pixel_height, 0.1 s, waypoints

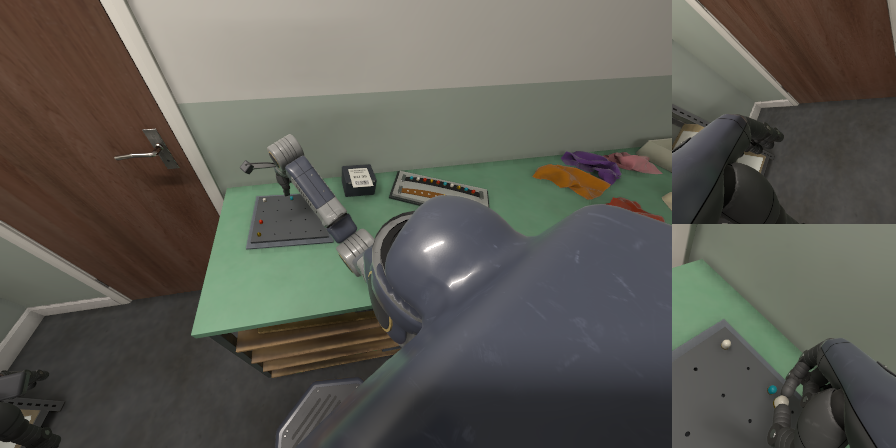R -169 496 590, 0 100 0, -31 0 95, 1, tips 18 35 106, 19 58 108, 6 44 64, -10 43 57, -22 41 52. L -453 449 18, 0 100 0, 76 0 -65, 96, tips 15 12 123, 21 -106 124, 4 -106 125, -13 -107 122, -28 -104 102. Base. Head -50 48. Camera 598, 0 75 67, 100 0 0

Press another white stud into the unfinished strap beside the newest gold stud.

R315187107500514499499t501507497i501493496m500501499r500500500l500501499 L041407150500500500500 B500500500 E501500
